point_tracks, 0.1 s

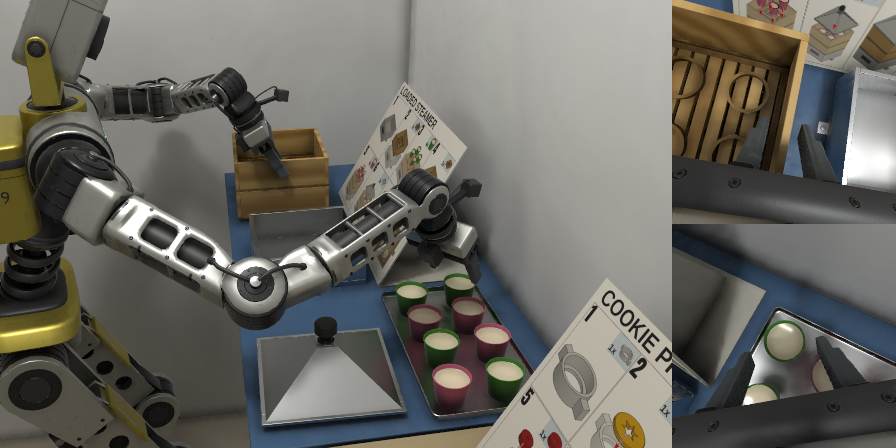R 201 74 1214, 34 57 75, 76 29 -58, 71. L -115 -118 1520, 48 74 46, 15 44 -88, 34. Base. Camera 703, 0 -89 -45
0: (436.4, 226.7, 1.124)
1: (430.8, 258.2, 1.240)
2: (476.8, 275.6, 1.188)
10: (250.5, 121.9, 1.465)
11: (281.9, 172.4, 1.496)
12: (279.7, 162.9, 1.544)
base: (0.000, 0.000, 0.000)

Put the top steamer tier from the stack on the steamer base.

10: (252.6, 125.1, 1.469)
11: (284.0, 175.3, 1.500)
12: (281.8, 165.7, 1.548)
